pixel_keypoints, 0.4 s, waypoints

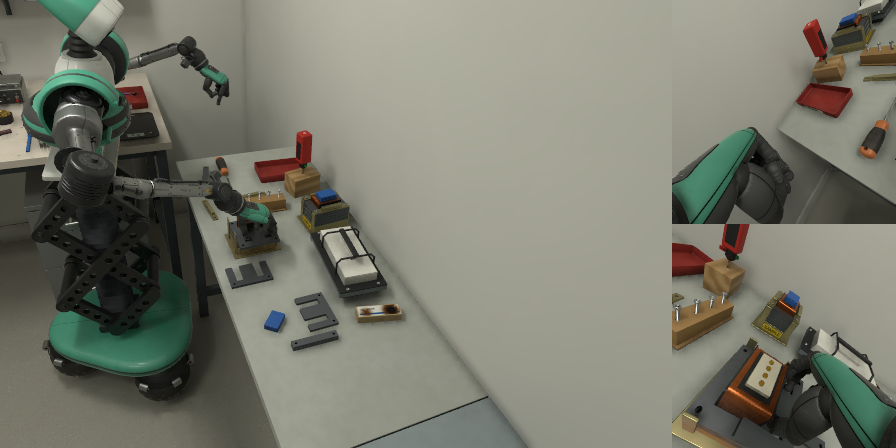R -234 25 1507, -7 74 67, 91 -23 34, 38, tips 15 20 125, 23 73 125, 7 73 126, -10 42 56, -22 42 51. L -443 -461 1926, -8 80 60, -100 -8 -2, 0, tips 21 -44 81, 18 -47 124, 6 -44 75, -10 -40 66, -22 -39 59. Base. Camera 1005, 8 -80 -59

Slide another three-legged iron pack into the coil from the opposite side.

R420461490410513489432506491t500498500i500503500m500503500r500500500l500500500 L381270500t500500500i500499500m500500500r500500500l500500500 B500500500
